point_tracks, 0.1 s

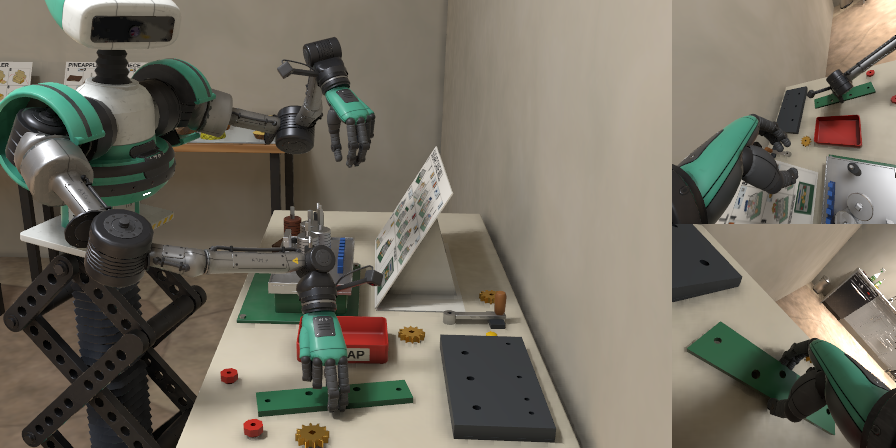R -5 285 1253, 0 94 33, 16 32 -93, 52, tips 15 14 124, 24 81 125, 6 81 125, -9 40 61, -21 40 55. L 20 -132 1477, 0 95 32, -58 -27 77, 33, tips 15 -23 125, 23 -71 125, 6 -71 125, -10 -40 66, -21 -39 60. Base. Camera 692, 0 -95 -33
0: (332.3, 328.2, 1.214)
1: (328.9, 381.0, 1.286)
2: (335.8, 403.9, 1.219)
3: (0.015, 0.014, 0.124)
4: (0.024, 0.081, 0.125)
5: (0.006, 0.081, 0.125)
6: (-0.009, 0.040, 0.061)
7: (-0.021, 0.040, 0.055)
10: (345.4, 96.1, 1.438)
11: (337.3, 153.9, 1.498)
12: (352.8, 159.2, 1.457)
13: (0.015, -0.023, 0.125)
14: (0.023, -0.071, 0.125)
15: (0.006, -0.071, 0.125)
16: (-0.010, -0.040, 0.066)
17: (-0.021, -0.039, 0.060)
base: (0.000, 0.000, 0.000)

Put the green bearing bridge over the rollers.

0: (332.1, 326.6, 1.213)
1: (329.4, 381.6, 1.279)
2: (334.8, 399.9, 1.226)
3: (0.017, 0.043, 0.118)
4: (0.023, 0.064, 0.122)
5: (0.005, 0.066, 0.121)
6: (-0.009, 0.040, 0.058)
7: (-0.021, 0.040, 0.053)
10: (346.6, 96.9, 1.438)
11: (338.3, 154.7, 1.497)
12: (354.0, 160.0, 1.456)
16: (-0.010, -0.041, 0.066)
17: (-0.021, -0.040, 0.059)
